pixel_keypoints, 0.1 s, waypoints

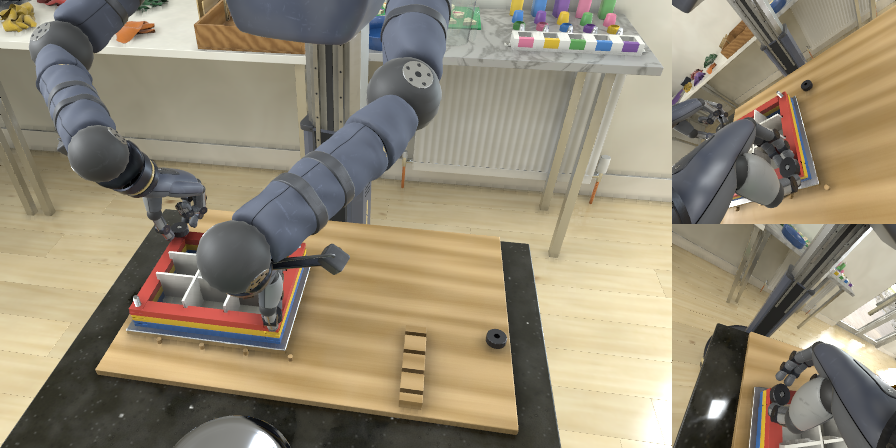R -259 2 901, 2 79 62, 54 -53 65, 30, tips 15 24 124, 23 69 125, 6 69 126, -10 40 66, -22 39 59. L -90 121 747, 1 79 62, 6 62 -78, 19, tips 18 -28 124, 24 -63 125, 5 -61 125, -10 -43 56, -22 -42 50. Base. Camera 635, -2 -78 -62

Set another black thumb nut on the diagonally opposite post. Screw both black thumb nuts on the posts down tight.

R327408500333511503352491497t500501501i501492501m500491500r500500499l500500500 L420531505432647503428612506t501503500i500498500m501498500r500500500l500500500 B500500499
